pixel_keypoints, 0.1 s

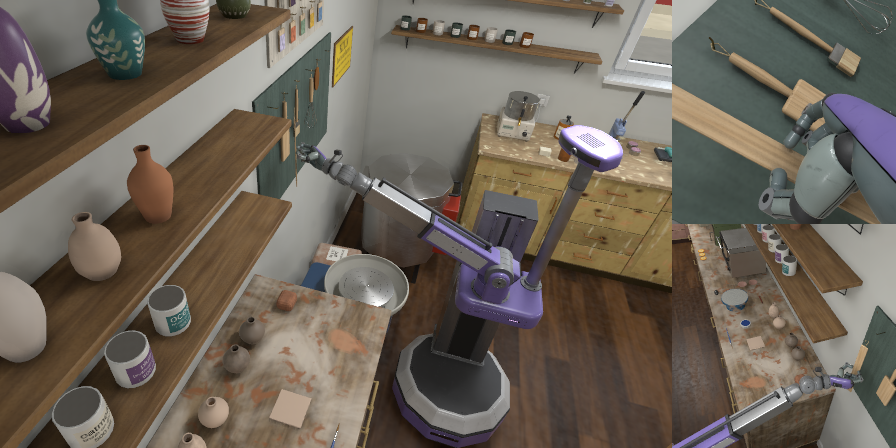R -164 -291 1780, -96 -9 -25, -14 -63 77, 7, tips 18 27 105, 19 67 105, 7 32 70, -7 29 64, -17 31 57. Camera 2318, 6 -78 -63

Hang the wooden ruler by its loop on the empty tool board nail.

R486395499457391502457388497t500510496i501489494m500500501r500500499l501500501
